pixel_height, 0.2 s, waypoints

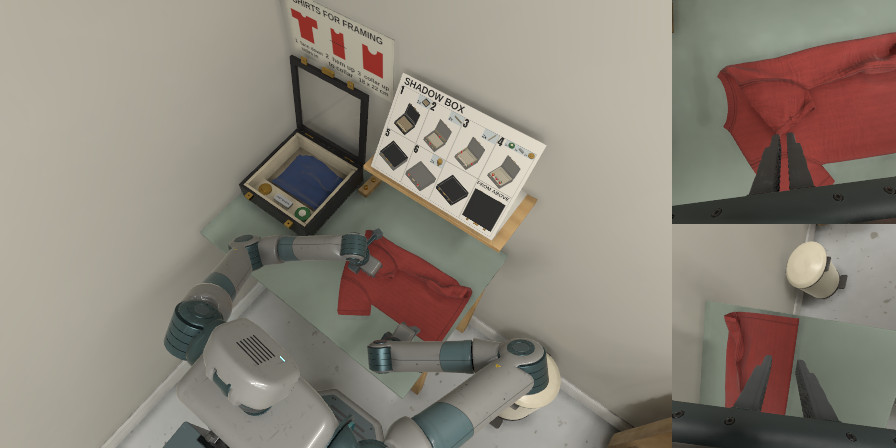R 102 1465 431, 36 82 44, -52 57 -64, 38. L -24 1487 665, 13 98 16, 77 0 -64, 10. Base. Camera 1565, -8 87 49, 100 9 0

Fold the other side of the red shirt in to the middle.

R411335100 L365272078499515501509 B500500500
